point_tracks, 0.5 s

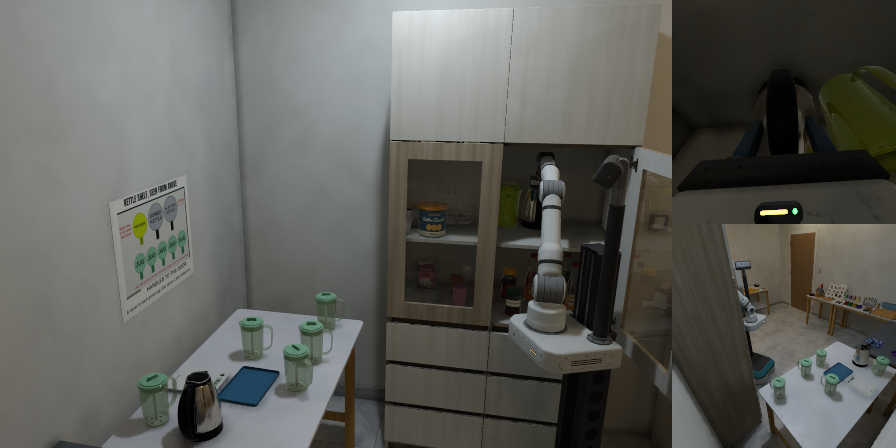R 1005 -125 2740, 10 80 60, -97 -5 23, 60. Base. Camera 1255, -1 -96 -27
0: (542.0, 177.0, 2.668)
1: (547.6, 197.9, 2.730)
2: (530.5, 197.3, 2.749)
base: (0.000, 0.000, 0.000)

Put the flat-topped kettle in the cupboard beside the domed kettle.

0: (544.6, 181.9, 2.567)
1: (550.4, 203.5, 2.630)
2: (532.6, 202.8, 2.648)
